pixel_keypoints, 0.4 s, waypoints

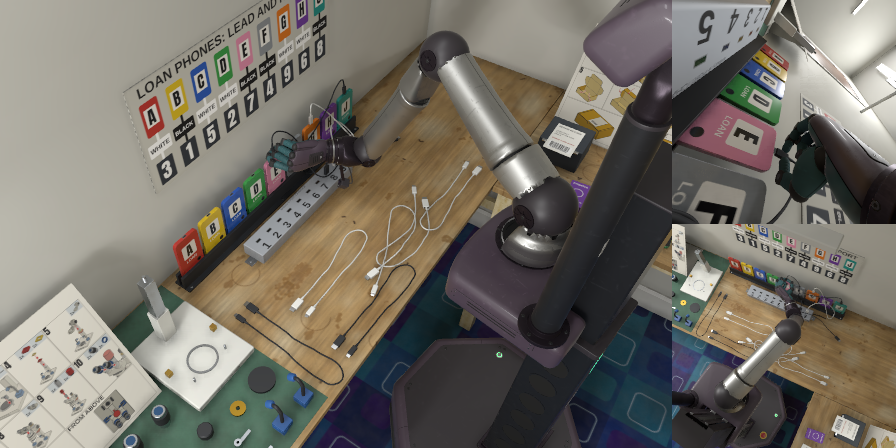R -160 -183 1466, -88 -38 29, -47 55 -69, 1, tips 15 35 106, 18 57 109, 6 45 62, -10 43 56, -22 42 51. Base. Camera 1168, 0 -65 -76

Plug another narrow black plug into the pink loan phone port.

R474420500436388500432393504t505518490i504482486m500500500r500499501l501499500 B500500500
